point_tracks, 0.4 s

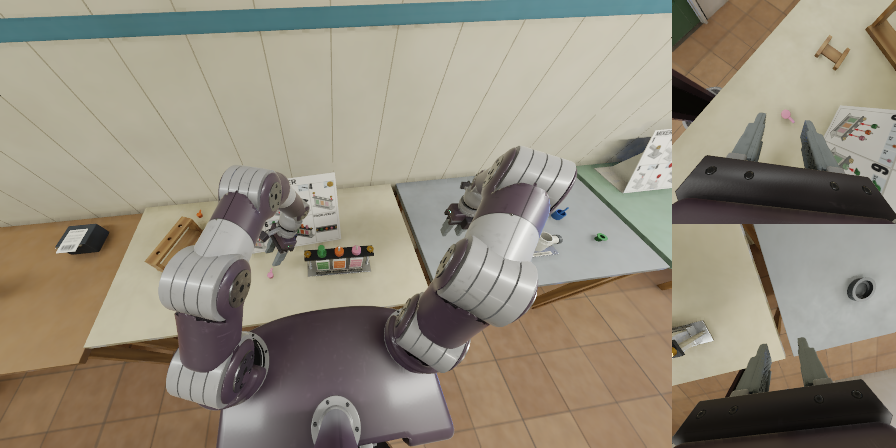R 392 24 762, 0 57 82, 100 -2 2, 38. L -221 114 789, -46 72 52, -55 -69 47, 49. Base. Camera 1711, 0 -57 -82
0: (467.5, 208.1, 0.664)
1: (441.7, 230.3, 0.762)
2: (458.7, 229.9, 0.763)
10: (283.8, 231.3, 0.727)
11: (268.3, 248.0, 0.806)
12: (276.6, 262.8, 0.773)
base: (0.000, 0.000, 0.000)

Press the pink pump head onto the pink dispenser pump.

0: (467.4, 208.3, 0.664)
1: (441.6, 230.5, 0.762)
2: (458.5, 230.0, 0.763)
10: (271.0, 237.8, 0.795)
11: (261.0, 259.9, 0.861)
12: (275.9, 267.5, 0.844)
